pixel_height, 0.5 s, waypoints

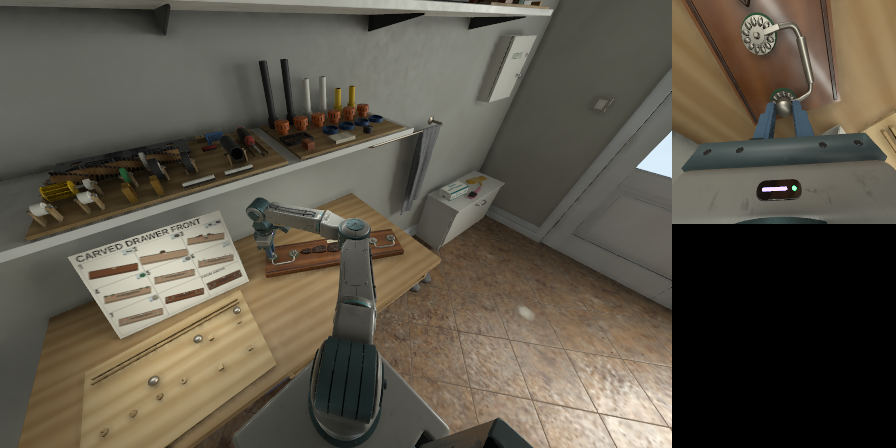R -272 715 623, 0 100 -1, -3 -1 -100, 23. Base. Camera 773, 0 67 75, 100 0 0

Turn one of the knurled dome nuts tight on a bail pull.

R270251059500489500515 B500500500
